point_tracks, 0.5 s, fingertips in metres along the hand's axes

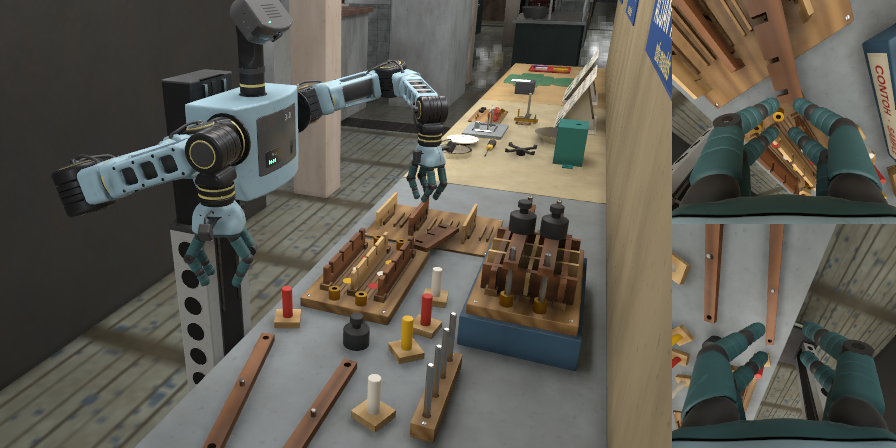R -194 85 1011, -1 92 40, -100 -3 4, 38, tips 19 -27 131, 19 27 131, -19 27 131, -19 -27 131. L 234 -79 1534, 0 92 40, 58 33 -74, 13, tips 19 17 132, 19 -13 132, -19 -14 132, -19 13 132. Base. Camera 693, 0 -92 -39
0: (216.9, 207.4, 0.964)
1: (238.7, 272.9, 1.010)
2: (205.4, 271.9, 1.013)
3 thumb: (0.019, -0.027, 0.131)
4 index: (0.019, 0.027, 0.131)
5 middle: (-0.019, 0.027, 0.131)
6 ring: (-0.019, -0.027, 0.131)
10: (428.0, 148.1, 1.486)
11: (429.5, 194.6, 1.521)
12: (420.6, 190.8, 1.546)
13 thumb: (0.019, 0.017, 0.132)
14 index: (0.019, -0.013, 0.132)
15 middle: (-0.019, -0.014, 0.132)
16 ring: (-0.019, 0.013, 0.132)
base: (0.000, 0.000, 0.000)

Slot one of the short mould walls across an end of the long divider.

0: (217.0, 207.4, 0.964)
1: (238.9, 272.9, 1.010)
2: (205.3, 271.8, 1.013)
10: (426.7, 172.2, 1.503)
11: (438.9, 220.3, 1.521)
12: (409.3, 211.9, 1.576)
13 thumb: (0.019, 0.044, 0.131)
14 index: (0.019, -0.043, 0.131)
15 middle: (-0.019, -0.044, 0.131)
16 ring: (-0.019, 0.044, 0.131)
